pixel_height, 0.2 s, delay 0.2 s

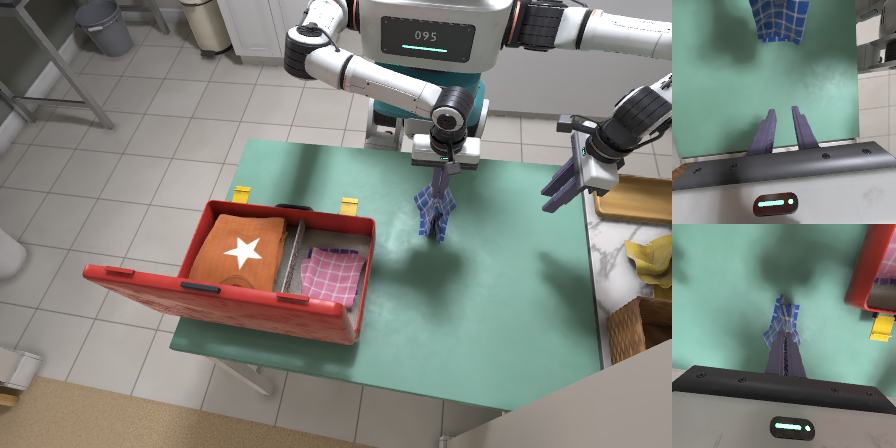R 158 816 550, 2 100 0, -98 2 18, 3. L 374 770 487, -20 98 4, 18 0 98, 30. Base. Camera 932, -8 86 50, 100 9 0

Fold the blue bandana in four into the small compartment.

R437185142500500499502 L549198162 B500500500
